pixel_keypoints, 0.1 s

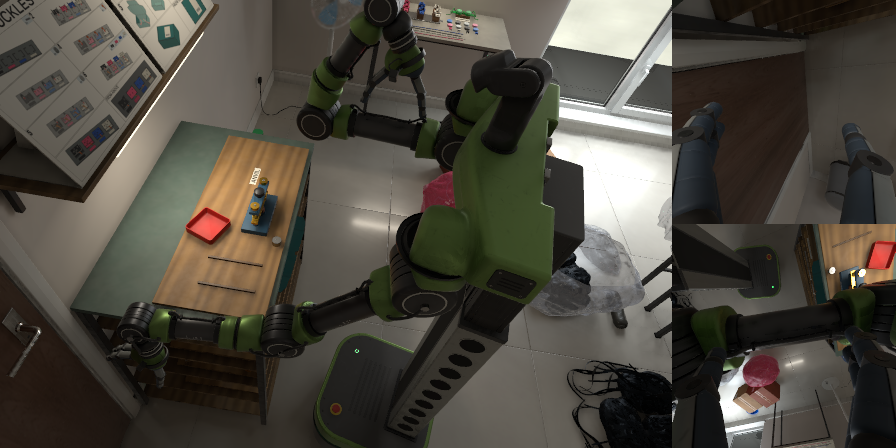R 143 -296 1066, -11 64 76, -93 -33 15, 126, tips 0 -75 146, 12 74 147, -12 74 147. L -537 391 1168, -57 52 63, 77 61 19, 126, tips 0 75 145, 12 -74 147, -12 -74 147. Base. Camera 2082, 11 -64 -76

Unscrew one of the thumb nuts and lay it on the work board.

R571239482588322484531296484 L313686484322732485276687485
